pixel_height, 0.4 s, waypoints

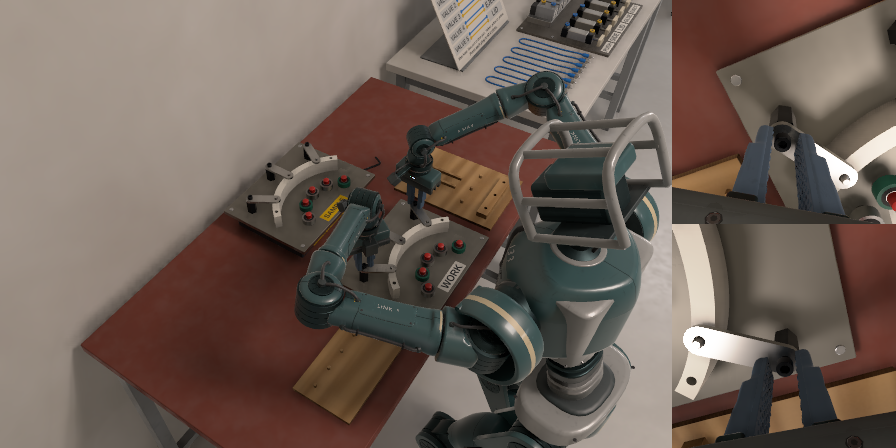R 175 1176 1158, 1 100 0, -78 0 63, 20. L 31 1174 948, 0 100 0, 93 0 36, 20. Base. Camera 1239, -2 74 68, 100 3 0

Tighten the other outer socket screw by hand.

R414200063499391500500 L363262065501391501500 B500500500
